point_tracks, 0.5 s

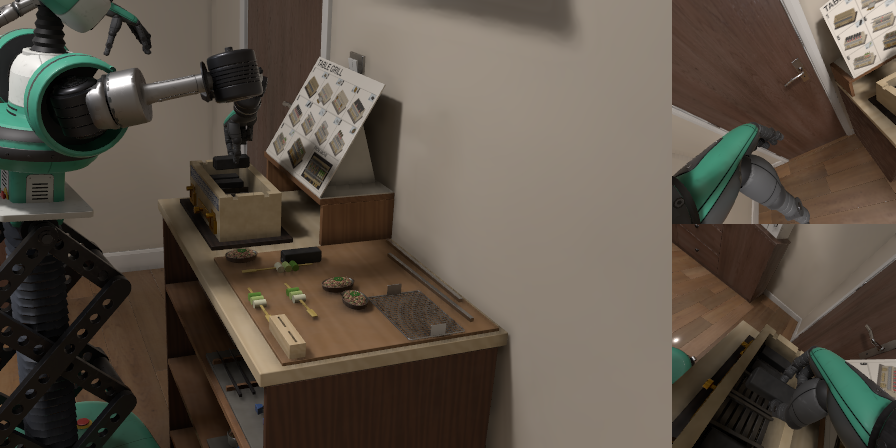R -256 -169 1995, -3 96 29, -38 -28 88, 14, tips 15 26 124, 16 67 125, 7 45 62, -10 43 56, -22 42 51. L -588 -489 2238, -4 94 34, -84 15 -51, 96, tips 15 12 123, 21 -106 124, 4 -106 125, -13 -107 122, -28 -104 102. Base. Camera 1525, 5 -94 -34
0: (232.6, 108.0, 1.961)
1: (234.8, 157.1, 1.980)
2: (231.2, 154.3, 2.010)
3: (0.015, 0.026, 0.124)
4: (0.016, 0.067, 0.125)
5: (0.007, 0.045, 0.062)
6: (-0.010, 0.043, 0.056)
7: (-0.022, 0.042, 0.051)
10: (124.6, 5.8, 2.197)
11: (106.2, 50.5, 2.208)
12: (146.5, 49.1, 2.267)
13: (0.015, 0.012, 0.123)
14: (0.021, -0.106, 0.124)
15: (0.004, -0.106, 0.125)
16: (-0.013, -0.107, 0.122)
17: (-0.028, -0.104, 0.102)
base: (0.000, 0.000, 0.000)

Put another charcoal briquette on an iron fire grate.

0: (231.9, 108.0, 1.965)
1: (233.4, 156.3, 1.991)
2: (231.3, 154.6, 2.009)
3: (0.016, 0.039, 0.121)
4: (0.017, 0.053, 0.121)
6: (-0.010, 0.044, 0.056)
10: (124.6, 5.6, 2.195)
11: (106.1, 50.3, 2.207)
12: (146.5, 48.9, 2.266)
